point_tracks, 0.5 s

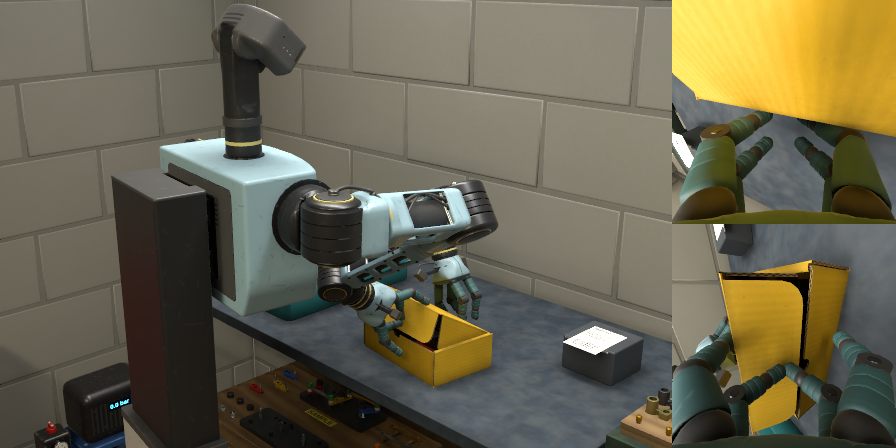R 142 201 1713, 66 44 61, -49 87 -9, 100, tips 18 -57 130, 19 59 132, -19 6 128, -19 -5 124. L 278 203 1847, 26 96 -5, -48 18 86, 24, tips 18 20 131, 19 -20 131, -19 -20 131, -19 20 131. Base. Camera 1669, -1 -95 -30
0: (367.3, 298.8, 1.639)
1: (418.7, 295.9, 1.718)
2: (390.4, 347.2, 1.707)
3: (0.018, -0.057, 0.130)
4: (0.019, 0.059, 0.132)
5: (-0.019, 0.006, 0.128)
6: (-0.019, -0.005, 0.124)
10: (446.2, 262.6, 1.853)
11: (455.0, 316.0, 1.866)
12: (467.1, 314.3, 1.828)
13: (0.018, 0.020, 0.131)
14: (0.019, -0.020, 0.131)
15: (-0.019, -0.020, 0.131)
16: (-0.019, 0.020, 0.131)
base: (0.000, 0.000, 0.000)

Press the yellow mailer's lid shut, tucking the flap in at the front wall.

0: (368.6, 300.2, 1.643)
1: (420.4, 291.4, 1.718)
2: (397.6, 341.9, 1.716)
3: (0.018, -0.051, 0.129)
5: (-0.019, -0.004, 0.122)
6: (-0.019, -0.003, 0.124)
10: (446.3, 262.6, 1.853)
11: (455.0, 316.0, 1.866)
12: (467.3, 314.3, 1.828)
14: (0.019, -0.021, 0.131)
16: (-0.019, 0.020, 0.132)
